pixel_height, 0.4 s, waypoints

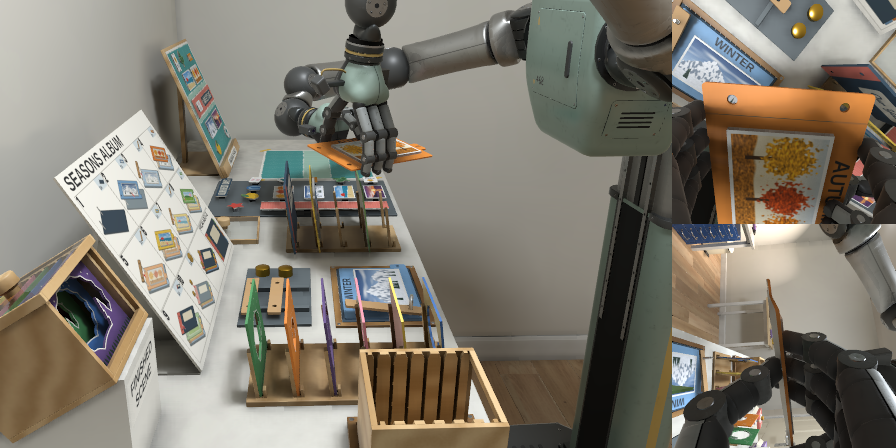R 58 258 1130, 62 -1 -79, 0 -100 1, 0, tips 0 -8 144, 23 5 146, 0 6 146, -23 6 146. L 28 256 1031, -10 99 10, -61 -14 78, 117, tips 0 69 146, 23 -66 147, 0 -66 146, -23 -66 147. Base. Camera 471, 0 35 94, 100 -1 0

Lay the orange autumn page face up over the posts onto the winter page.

R366136215t500499500 L350148217500500500484t500486502i500508501m500510502r500508501 B500500500
